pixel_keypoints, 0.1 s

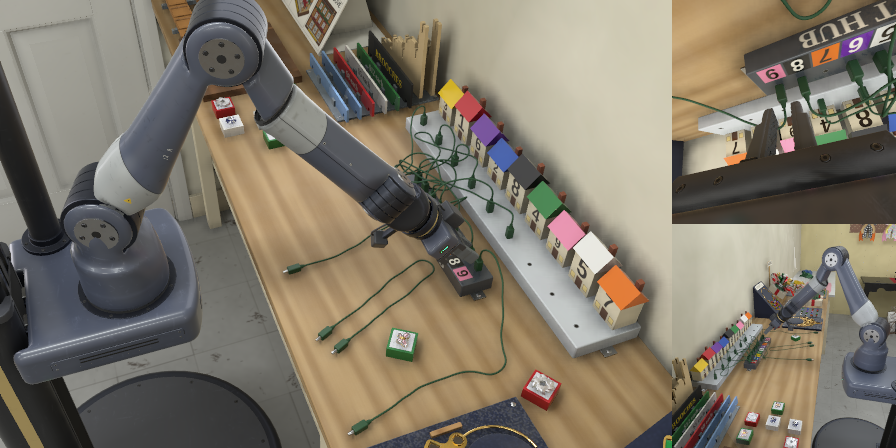R 222 44 1265, 65 40 65, -28 -66 69, 19. Base. Camera 1848, 0 -72 -70

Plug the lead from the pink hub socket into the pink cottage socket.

R588481488632540489622517490 B500500500
